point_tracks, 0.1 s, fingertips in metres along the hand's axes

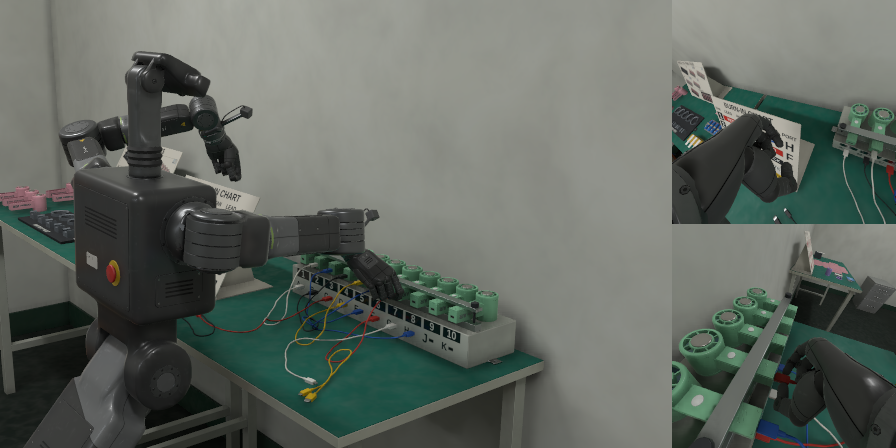R 132 179 2052, 34 83 45, 59 19 -79, 5, tips 16 32 107, 18 60 109, 7 45 63, -10 43 56, -22 42 51. L -259 -109 2275, 26 96 12, -4 14 -99, 13, tips 17 -27 107, 17 -67 108, 7 -43 74, -10 -40 66, -22 -40 59. Base. Camera 776, 1 -97 -25
0: (374.6, 257.5, 1.999)
1: (387.3, 297.1, 2.062)
2: (394.1, 299.8, 2.042)
3 thumb: (0.016, 0.032, 0.107)
4 index: (0.018, 0.060, 0.109)
5 middle: (0.007, 0.045, 0.063)
6 ring: (-0.010, 0.043, 0.056)
7 little: (-0.022, 0.042, 0.051)
10: (224.2, 137.3, 2.260)
11: (235.8, 182.1, 2.258)
12: (237.8, 180.9, 2.291)
13 thumb: (0.017, -0.027, 0.107)
14 index: (0.017, -0.067, 0.108)
15 middle: (0.007, -0.043, 0.074)
16 ring: (-0.010, -0.040, 0.066)
17 little: (-0.022, -0.040, 0.059)
base: (0.000, 0.000, 0.000)

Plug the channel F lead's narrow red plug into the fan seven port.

0: (373.0, 257.4, 1.992)
1: (381.7, 297.8, 2.058)
2: (390.7, 301.5, 2.032)
3 thumb: (0.016, 0.028, 0.107)
4 index: (0.017, 0.067, 0.108)
5 middle: (0.007, 0.044, 0.068)
6 ring: (-0.010, 0.041, 0.060)
7 little: (-0.022, 0.041, 0.054)
10: (224.0, 137.1, 2.259)
11: (235.6, 181.9, 2.258)
12: (237.6, 180.7, 2.291)
13 thumb: (0.016, -0.027, 0.106)
17 little: (-0.021, -0.040, 0.059)
